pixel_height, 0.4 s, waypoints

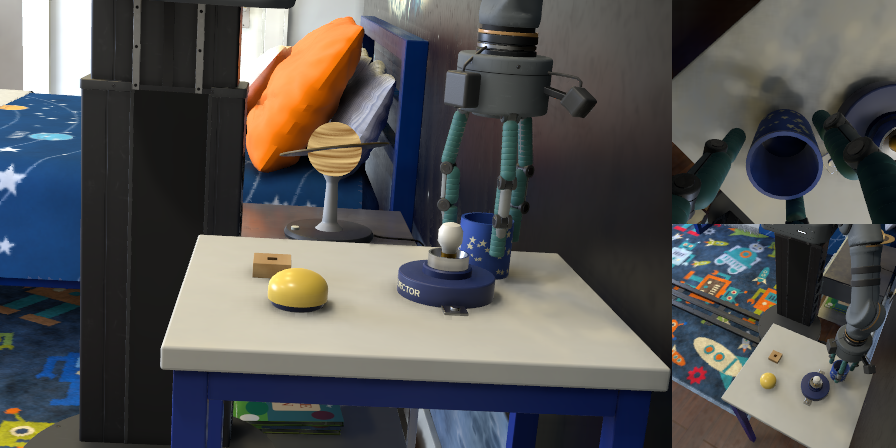R 186 264 1064, 0 100 0, 13 0 -99, 70. Camera 308, 2 24 97, 100 -7 0

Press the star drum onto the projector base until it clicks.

R485233044500500500477
